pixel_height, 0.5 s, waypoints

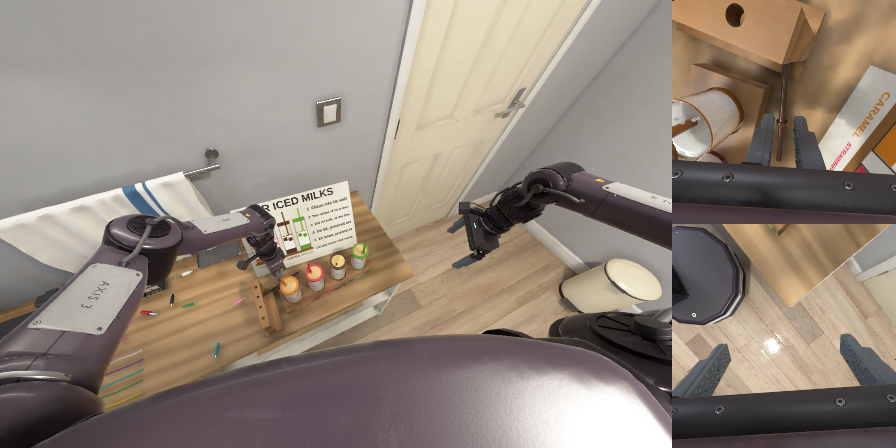R 351 581 327, -26 96 4, 17 0 99, 110. L -211 779 316, 10 97 -23, -62 24 75, 19. Base. Camera 831, 0 82 58, 100 0 0

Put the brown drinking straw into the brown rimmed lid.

R454246250 L280281017 B500500500
